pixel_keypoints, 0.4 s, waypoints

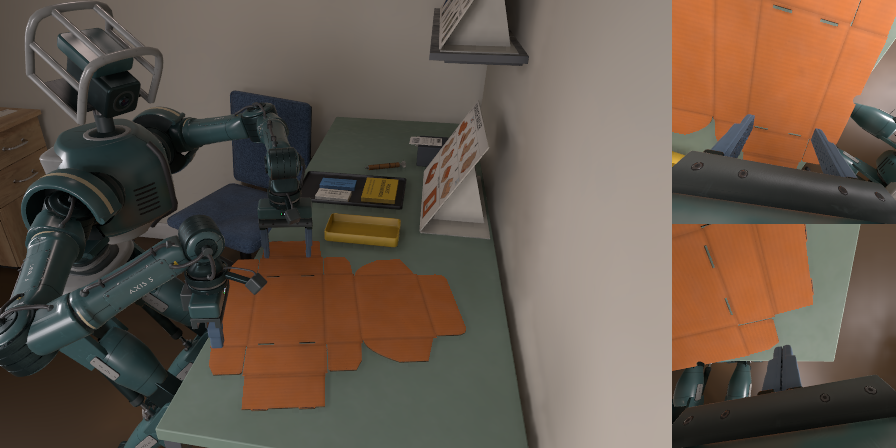R -210 204 893, 0 87 50, 6 49 -87, 0. L -107 60 1113, 0 87 50, -100 2 -4, 80. Base. Camera 1506, 0 -87 -50

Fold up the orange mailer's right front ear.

R378644539386711538384727534 L450514541431582539475580539 B500500500
